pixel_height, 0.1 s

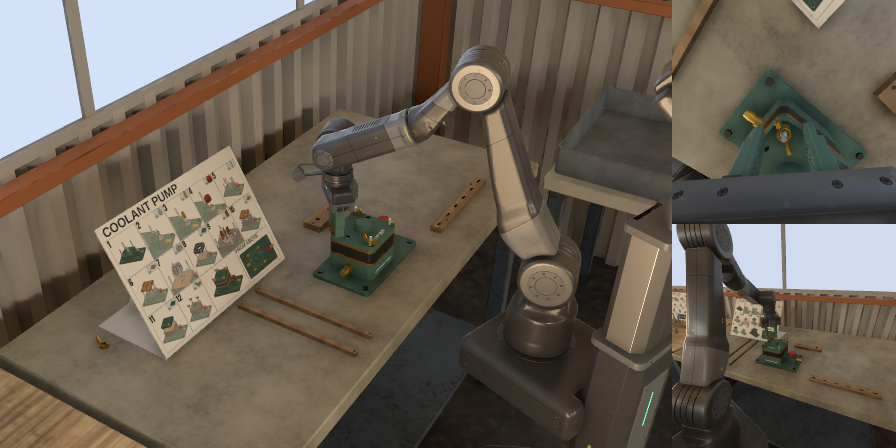R 16 1049 1575, 0 100 0, -24 0 97, 40. Base. Camera 1169, 1 55 83, 100 -1 0

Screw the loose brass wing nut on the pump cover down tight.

R335225120500500500460 B500500500
